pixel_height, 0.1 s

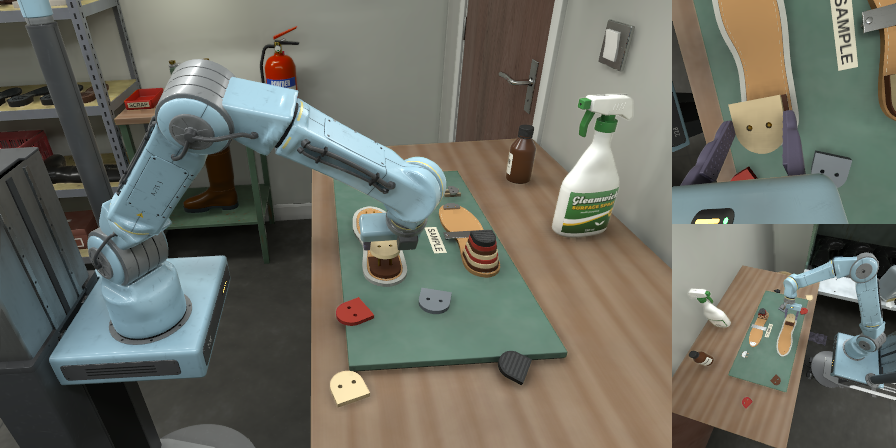R 98 501 742, -3 85 53, 100 0 5, 56. Base. Camera 584, -2 52 85, 100 4 0

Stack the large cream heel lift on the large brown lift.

R399247068500500500491 B500500500
